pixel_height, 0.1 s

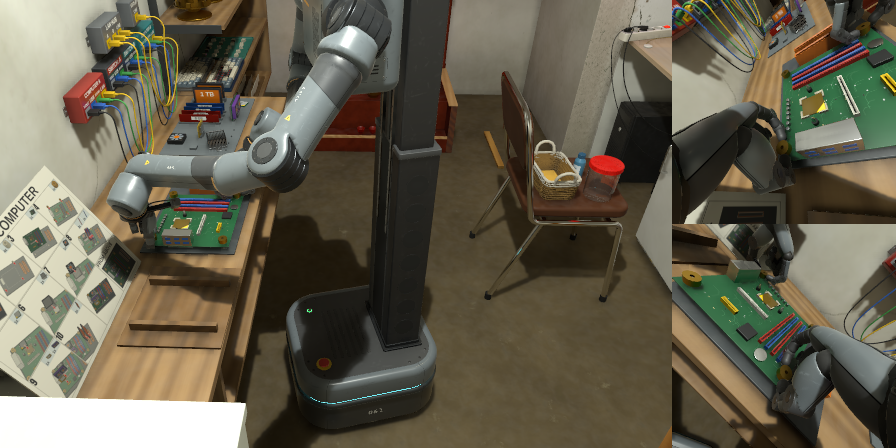R -270 843 1257, -1 100 1, -98 -1 -18, 10, tips 17 27 107, 26 64 108, 6 43 70, -13 41 63. L -449 842 1068, 1 100 -1, 35 -1 -94, 9, tips 17 -29 107, 26 -65 108, 6 -43 68, -13 -42 59. Base. Camera 872, 0 60 80, 100 0 0

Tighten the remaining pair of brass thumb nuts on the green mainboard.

R235195030499453499490t500502500i500500501m500500505r500500504 L151239030501454501491t503481492i499517491m500500503r500501503 B500500500
